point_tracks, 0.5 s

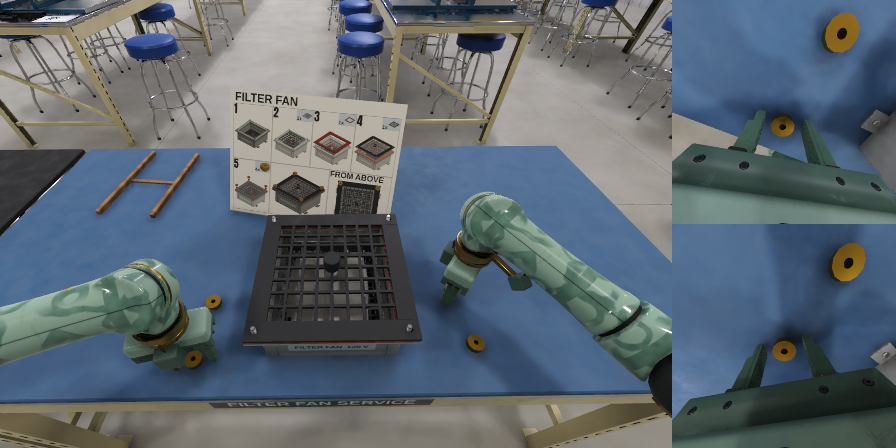R 242 137 611, 0 70 72, -62 56 -54, 51. L -248 235 517, 0 70 71, 97 -17 17, 51. Base. Head 0 46. Camera 551, 0 -69 -72
0: (471.1, 253.0, 0.525)
1: (458.6, 277.8, 0.630)
2: (444.7, 301.2, 0.592)
10: (165.4, 326.3, 0.431)
11: (214.3, 352.3, 0.523)
12: (171.7, 362.2, 0.511)
base: (0.000, 0.000, 0.000)
head: (0.001, 0.804)

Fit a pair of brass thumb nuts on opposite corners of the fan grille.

0: (471.0, 253.1, 0.525)
1: (455.3, 283.0, 0.621)
2: (448.1, 295.5, 0.601)
10: (165.0, 326.3, 0.431)
11: (205.0, 354.5, 0.520)
12: (181.8, 360.0, 0.513)
